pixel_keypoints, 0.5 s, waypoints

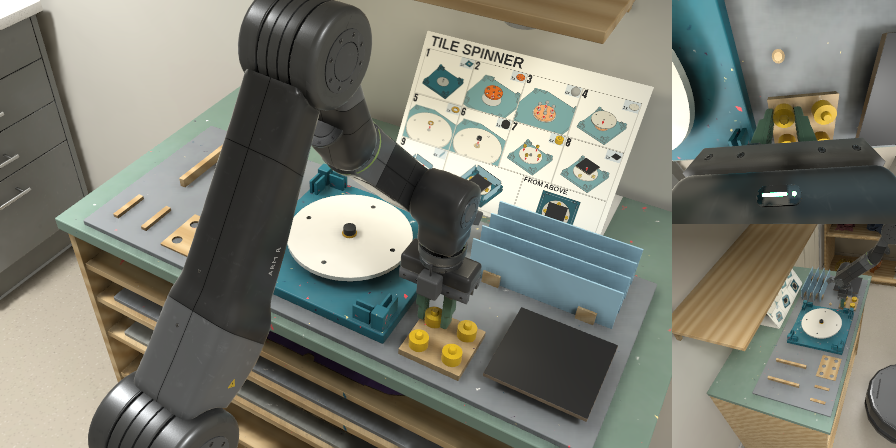R 155 142 1140, 1 76 65, 85 34 -41, 28. Base. Camera 888, -1 -76 -65

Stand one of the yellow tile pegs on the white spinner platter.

R602489467590576465603583475 B500500500
